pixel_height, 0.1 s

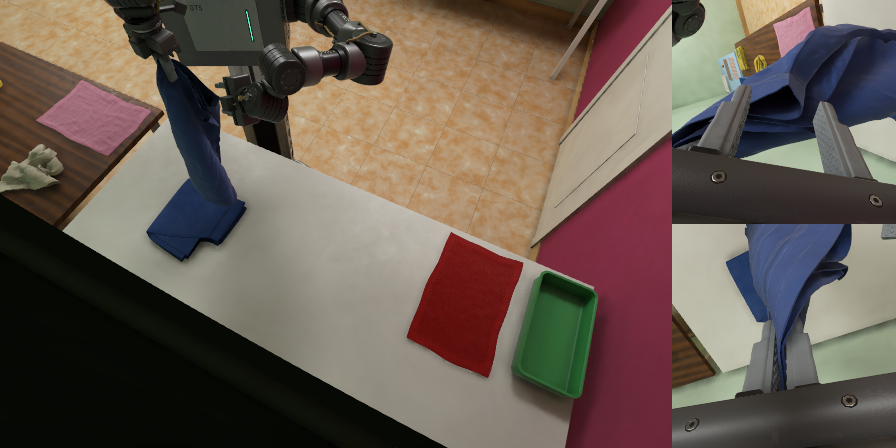R -395 630 724, 0 100 0, 82 0 -57, 6. L -279 690 709, -65 50 58, 14 82 -56, 52. Base. Camera 1272, 1 89 45, 100 -1 0

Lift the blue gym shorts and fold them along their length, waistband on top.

R168073643500500500499 L222097580 B500500500
